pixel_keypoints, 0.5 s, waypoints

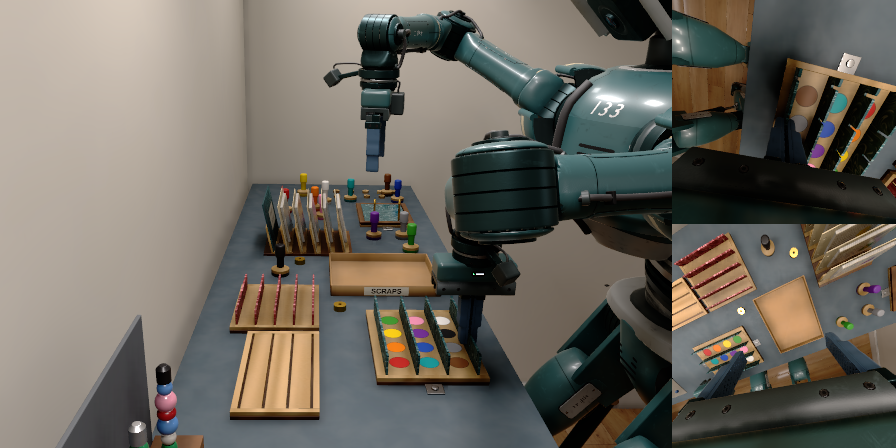R 70 -119 1067, -2 95 33, 16 -32 93, 110. L 194 162 887, -2 95 32, -100 -1 -3, 2. Base. Camera 466, 2 -95 -32

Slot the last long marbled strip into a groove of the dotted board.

R541296500535411499542388500 L637550500616662499643662500 B500500500
